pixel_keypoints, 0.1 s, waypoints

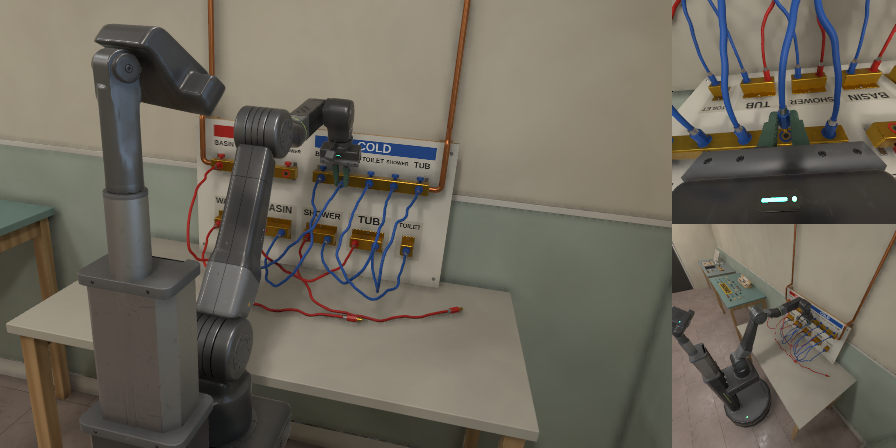R 16 -125 1506, 2 76 65, -97 -13 19, 16. Base. Camera 1531, 6 -94 -34

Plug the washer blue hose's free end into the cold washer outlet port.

R505383507508436507502434505 B500500500
